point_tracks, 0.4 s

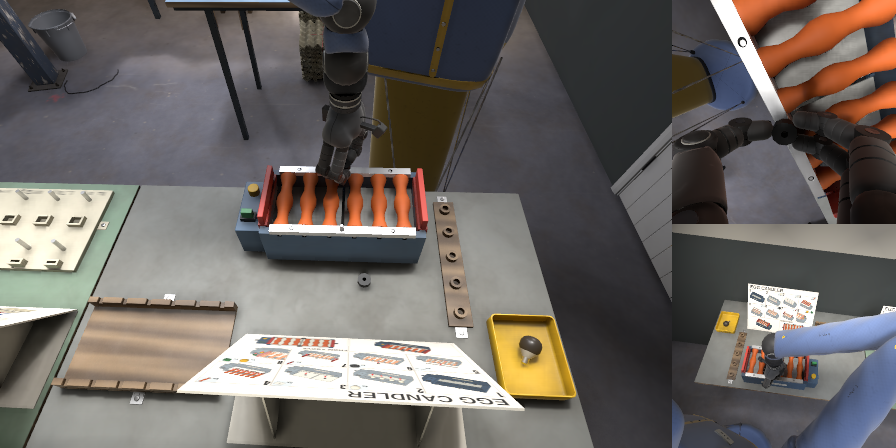R 20 -127 832, 1 56 83, -51 72 -47, 22, tips 0 -24 159, 15 19 160, -15 20 160. Base. Camera 1570, -2 -56 -83
0: (344.1, 126.4, 0.733)
1: (348.3, 161.5, 0.842)
2: (339.2, 173.3, 0.822)
3: (0.000, -0.024, 0.159)
4: (0.015, 0.019, 0.160)
5: (-0.015, 0.020, 0.160)
base: (0.000, 0.000, 0.000)

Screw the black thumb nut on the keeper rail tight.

0: (344.1, 126.5, 0.733)
1: (346.2, 164.3, 0.838)
2: (341.4, 170.6, 0.827)
3: (0.000, -0.013, 0.154)
4: (0.015, 0.009, 0.156)
5: (-0.015, 0.011, 0.156)
